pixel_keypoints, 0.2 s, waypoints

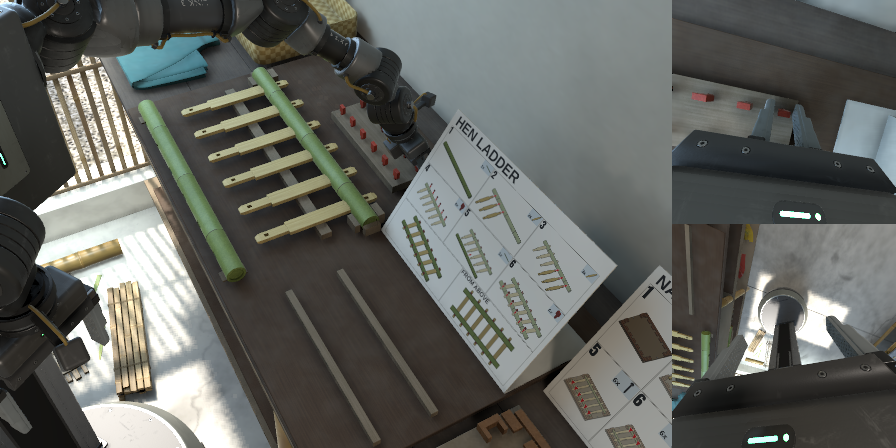R -297 164 755, -1 67 74, -48 65 -59, 110. L 181 -133 1529, 37 47 80, 46 66 -60, 26. Base. Camera 1092, 0 -67 -74

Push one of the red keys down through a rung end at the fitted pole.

R190628500 L565362500587418500576400500 B500500500
